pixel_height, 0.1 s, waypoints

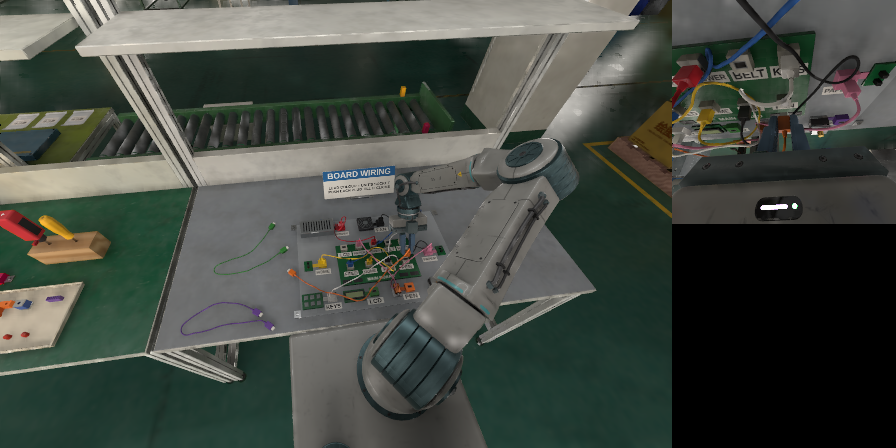R 238 734 455, 7 84 -53, 99 0 13, 16. Base. Camera 803, 0 79 61, 100 0 0

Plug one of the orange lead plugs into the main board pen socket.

R406249068500500500484 B500500500
